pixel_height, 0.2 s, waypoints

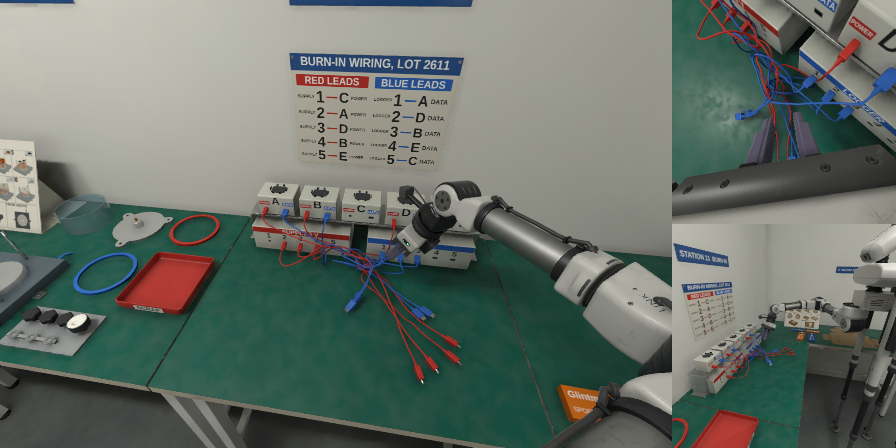R 148 504 526, -32 89 33, 70 -1 72, 26. Base. Head 7 39. Camera 657, 0 63 78, 100 0 0

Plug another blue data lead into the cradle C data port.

R386257141497459496500 B500500500
